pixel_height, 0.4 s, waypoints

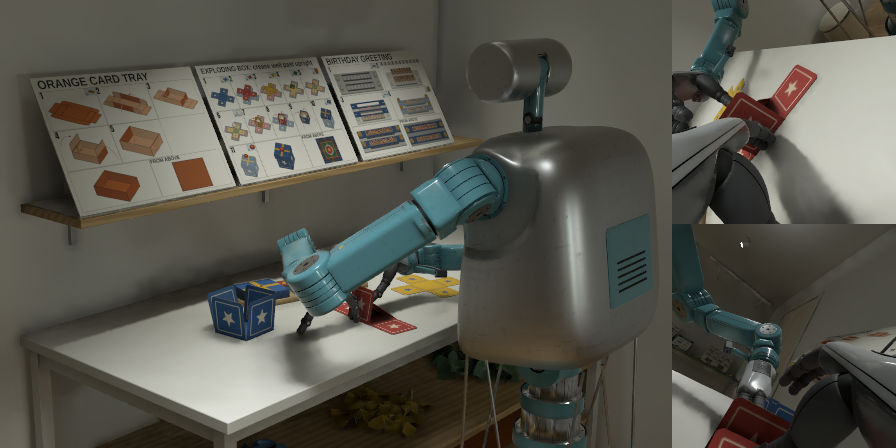R 65 658 2138, -57 55 -61, -54 -81 -21, 70, tips 15 4 124, 21 90 125, 4 89 125. L -11 735 2067, -13 98 12, -78 -3 -63, 96, tips 15 28 114, 21 -122 114, 4 -124 115. Base. Camera 740, 0 24 97, 100 -1 0

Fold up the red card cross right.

R357293060500500500501t500499500i500500500m500500500 L324327003498500501500t500500500i500502501m501508502 B500500500
